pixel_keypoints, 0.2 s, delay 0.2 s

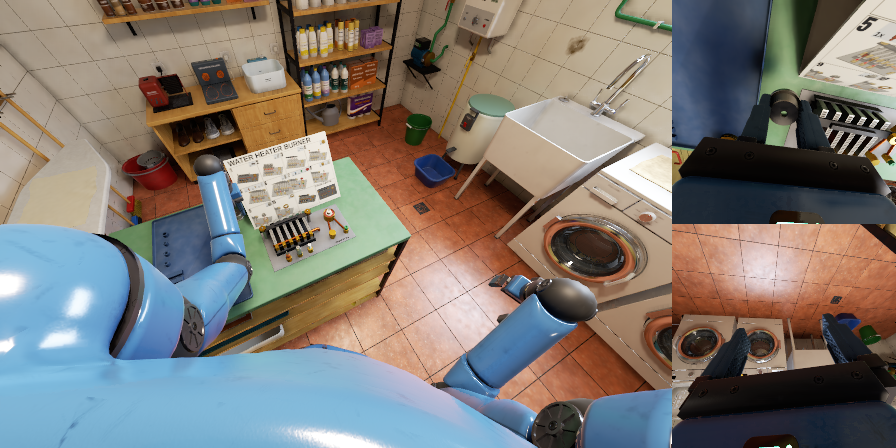R 480 194 608, 30 26 92, -70 -59 40, 94. L -374 -40 841, -1 56 83, 88 -39 28, 35. Base. Camera 1687, 0 -57 -82

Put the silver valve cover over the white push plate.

R697607500697628500654583500 L423452520437482513426486523 B500500500
